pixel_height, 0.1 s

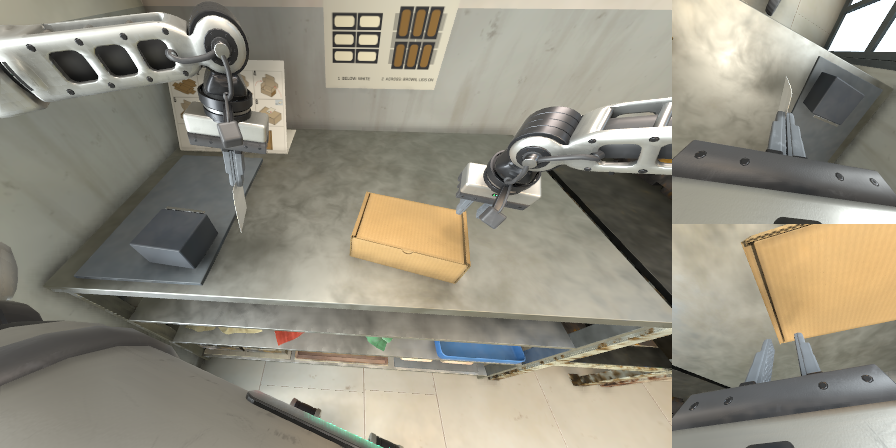R 286 343 339, 10 94 33, -95 0 30, 30. L -186 264 345, -21 98 -2, -97 -21 -10, 0. Base. Head 19 49. Camera 479, 0 75 66, 100 0 0

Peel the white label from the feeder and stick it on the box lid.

R470209136 L247179216500519500501 E500500
